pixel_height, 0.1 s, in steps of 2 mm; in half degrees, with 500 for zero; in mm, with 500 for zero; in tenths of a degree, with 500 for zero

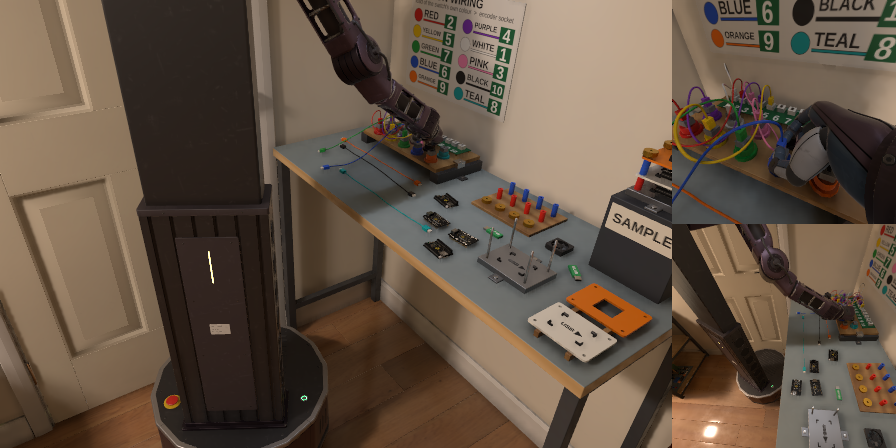R 239 567 1360, -31 76 56, 82 -8 56, 3, tips 16 28 90, 15 49 91, 6 38 52, -8 36 47, -18 35 42. Base. Camera 1446, 0 53 85, 100 -1 0

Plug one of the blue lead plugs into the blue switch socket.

R417141437497498498497t501522484i505478484m500500500r500500500l499500500 B500500500
